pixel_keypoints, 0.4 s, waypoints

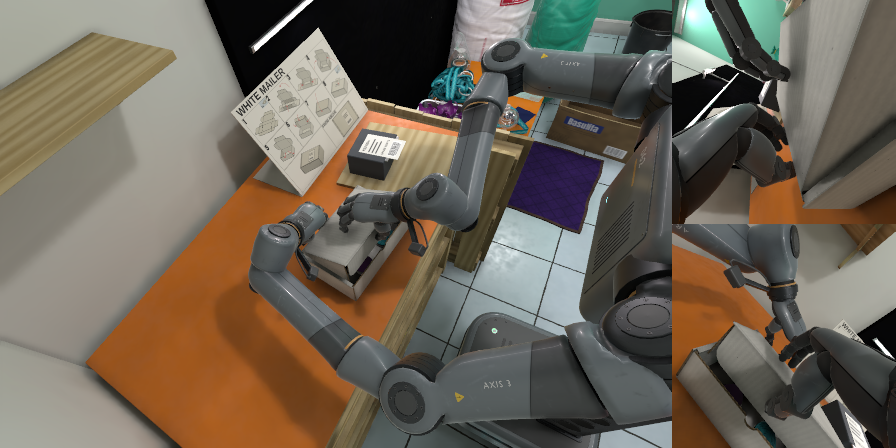R 58 13 786, -9 41 91, -94 -34 6, 60, tips 17 7 123, 27 83 125, 6 83 124, -16 83 121. L -60 17 868, -8 24 97, -56 79 -25, 26, tips 17 -25 123, 25 -68 124, 6 -68 124, -14 -68 121. Camera 1641, -14 -57 -81

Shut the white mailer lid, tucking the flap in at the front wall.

R546490515541523521516508509t499509500i500500500m500500500r500500500 L476491501469521500481497502t500500500i500500500m500500500r500500500
